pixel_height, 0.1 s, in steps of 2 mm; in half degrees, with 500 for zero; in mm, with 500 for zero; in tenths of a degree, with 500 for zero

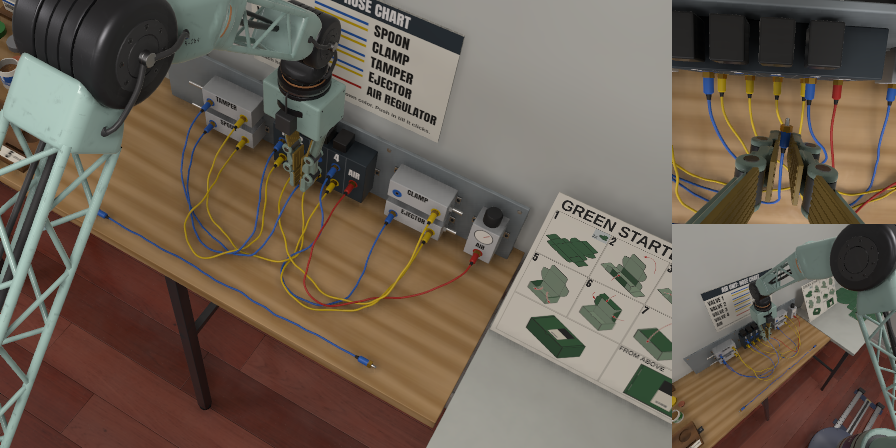R -5 1116 892, 0 100 -4, 82 -2 -58, 11. Base. Camera 2098, 4 82 57, 100 -5 0

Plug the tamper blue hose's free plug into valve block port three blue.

R303168484504491501489 B500500500
